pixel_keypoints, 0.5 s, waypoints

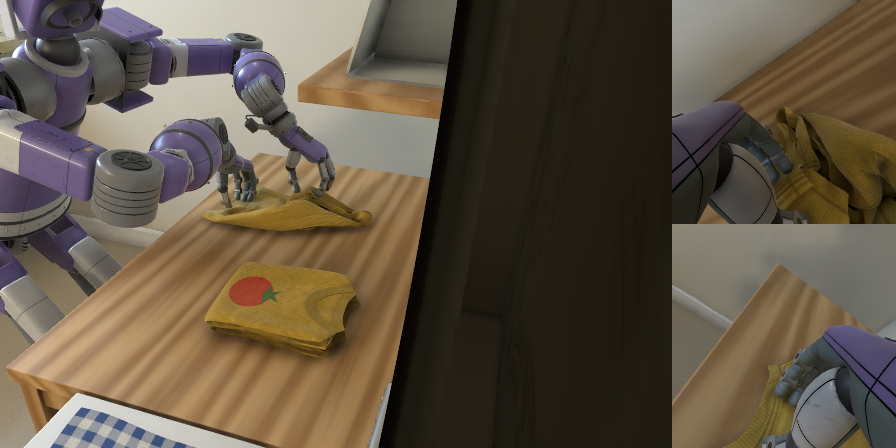R -233 -54 1262, -2 86 51, 36 -46 81, 36, tips 14 21 124, 21 72 125, 4 72 125, -13 73 122. L -61 -78 1225, -3 87 49, -98 -12 16, 36, tips 15 -21 124, 21 -72 125, 4 -73 125, -13 -73 122. Base. Camera 592, 3 -87 -49

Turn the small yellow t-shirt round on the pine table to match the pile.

R394392501391473498405455502t501499500i500500500m501502500r500500500 L472373502462447501482451502t500496500i500504500m500505500r500505500 B500500500
